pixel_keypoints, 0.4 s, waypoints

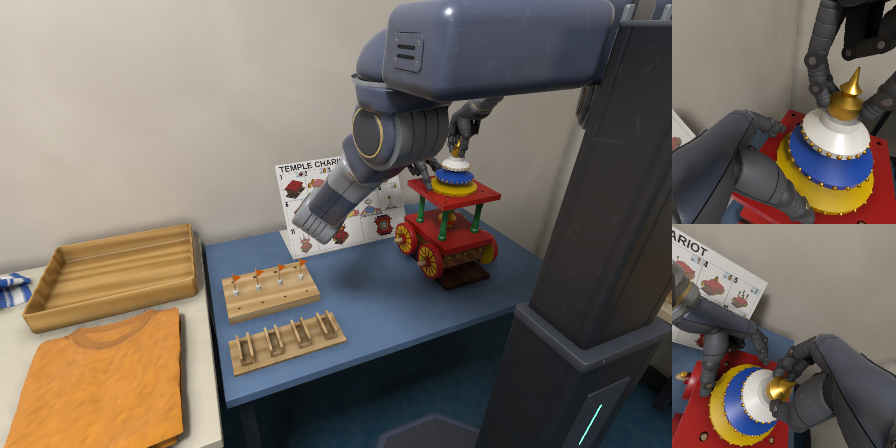R 323 -197 956, 2 87 50, -6 -50 86, 22, tips 13 27 124, 25 63 125, 5 63 125, -10 43 56, -22 42 51. L 277 -128 1025, 61 77 17, -45 52 -73, 96, tips 17 10 122, 24 -104 125, 6 -106 125, -10 -40 66, -22 -39 60. Base. Camera 625, -2 -87 -49

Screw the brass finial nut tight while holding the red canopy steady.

R627318501622390507618385494t508529489i496484494m500486493r500500500l501499500 L572383503591448502601423503t495498500i500499499m497504501r500500500l500501500 B500500500
